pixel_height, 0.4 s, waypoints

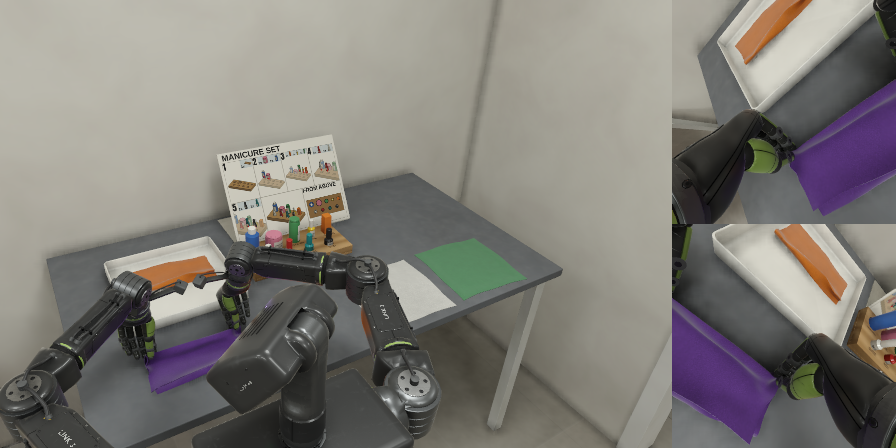R -216 933 1039, 19 95 -27, -54 33 78, 0, tips 13 41 124, 21 50 125, 4 52 126, -13 47 122, -28 49 109. L -397 931 932, 14 95 -27, 44 -31 -85, 0, tips 17 -40 125, 25 -51 126, 4 -49 126, -13 -47 122, -28 -49 109. Base. Camera 967, 2 51 86, 100 -5 0

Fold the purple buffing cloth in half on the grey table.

R231323022498500498500t504520492i499487494m501493497r500500500l500501500 L146350024497500499500t501477490i495514494m500506497r500500500l500500500 B500500500
